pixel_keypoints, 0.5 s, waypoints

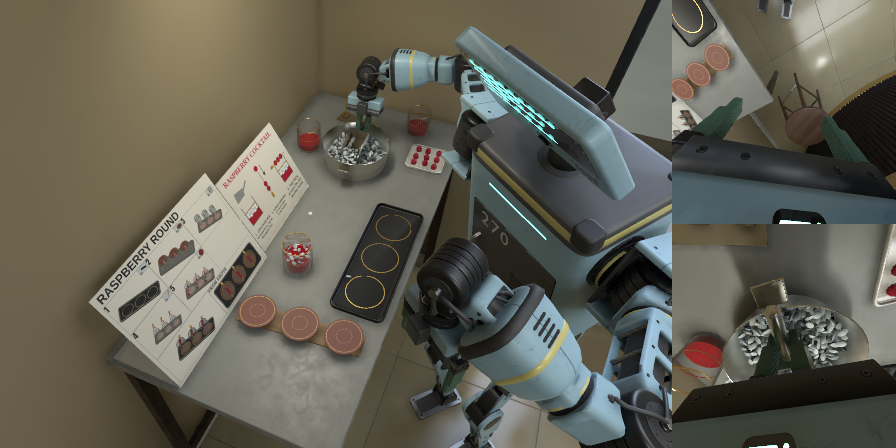R 89 -313 1680, -7 77 63, 93 28 -25, 15. L 146 203 796, -1 68 74, 43 67 -61, 110. Base. Camera 1970, 1 -68 -74

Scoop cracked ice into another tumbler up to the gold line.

R535291518525344495530346497 L603627500 B500500500
